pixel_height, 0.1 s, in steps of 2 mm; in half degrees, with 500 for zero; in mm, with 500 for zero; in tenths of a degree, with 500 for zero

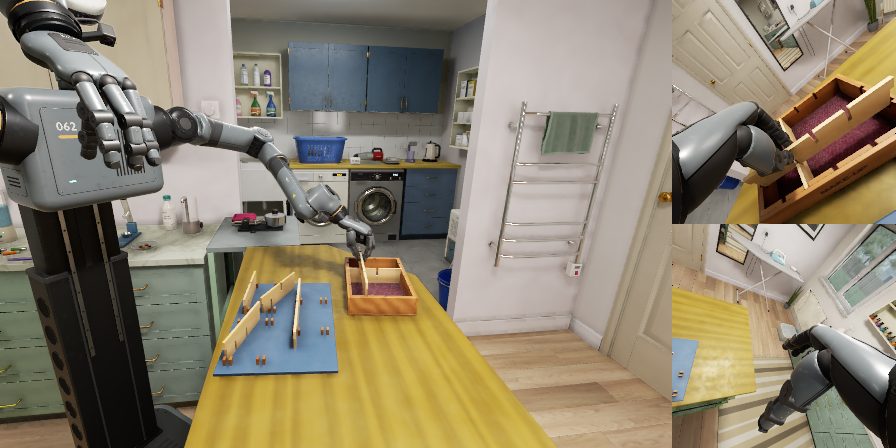R -273 44 422, 0 100 0, 87 0 -49, 96, tips 17 -13 122, 29 106 123, 6 107 125, -18 107 121. L 87 406 974, 11 99 -3, -99 11 2, 0, tips 16 -38 123, 24 -54 125, 6 -54 124, -14 -43 57. Base. Camera 1363, 1 30 96, 100 -2 0

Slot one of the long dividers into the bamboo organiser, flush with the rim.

R114152659t500500500 L360256477500500500500t506470486i499517493m500514492r500500500 B500500500
